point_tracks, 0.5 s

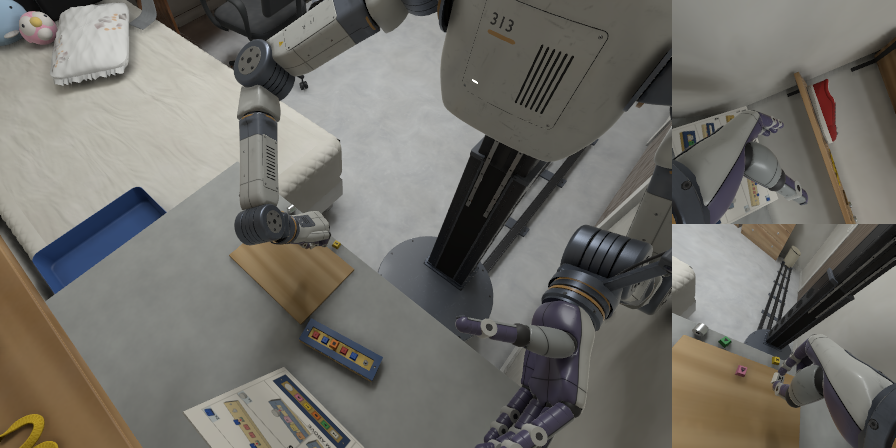R -59 42 897, 3 53 85, 82 -50 28, 3, tips 15 33 124, 16 58 125, 7 45 63, -10 43 55, -22 42 51. L 139 156 352, -98 9 -19, -14 -95 29, 96, tips 15 12 123, 21 -106 124, 4 -106 125, -13 -107 122, -28 -104 102. Base. Camera 1642, -3 -53 -85
0: (305.6, 212.9, 0.795)
1: (306.5, 242.9, 0.893)
2: (314.6, 237.8, 0.900)
3: (0.015, 0.033, 0.124)
4: (0.016, 0.058, 0.125)
5: (0.007, 0.045, 0.063)
6: (-0.010, 0.043, 0.055)
7: (-0.022, 0.042, 0.051)
10: (589.6, 366.3, 0.374)
11: (466.9, 324.4, 0.369)
12: (498.6, 456.2, 0.335)
13: (0.015, 0.012, 0.123)
14: (0.021, -0.106, 0.124)
15: (0.004, -0.106, 0.125)
16: (-0.013, -0.107, 0.122)
17: (-0.028, -0.104, 0.102)
base: (0.000, 0.000, 0.000)

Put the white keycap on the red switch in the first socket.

0: (306.1, 224.9, 0.779)
1: (306.9, 252.2, 0.880)
2: (315.2, 250.4, 0.882)
3: (0.017, 0.048, 0.119)
4: (0.019, 0.044, 0.120)
5: (0.007, 0.045, 0.062)
6: (-0.010, 0.042, 0.055)
7: (-0.022, 0.041, 0.051)
10: (589.6, 366.1, 0.374)
11: (466.9, 324.2, 0.369)
12: (498.6, 456.0, 0.335)
